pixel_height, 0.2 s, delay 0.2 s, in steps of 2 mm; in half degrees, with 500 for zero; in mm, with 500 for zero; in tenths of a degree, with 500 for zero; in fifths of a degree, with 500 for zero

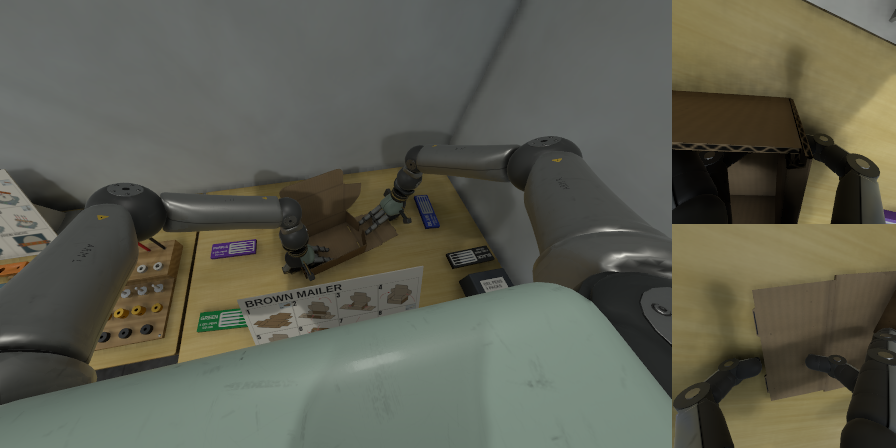R 189 750 477, -18 98 -9, -88 -20 -44, 45, tips 0 -33 128, 23 99 132, 0 30 131, -23 101 131. L -117 755 288, -2 100 -1, -90 -2 -43, 13, tips 0 18 129, 23 -104 128, 0 -13 128, -23 -104 128. Base. Head -12 58. Camera 1536, 0 85 53, 100 0 0

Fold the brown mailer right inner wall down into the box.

R380223395498500504494t500503500i500504497m500496499r500501499 L302267388498499503513t500502501i500503503m500488506r500503503 B500500500
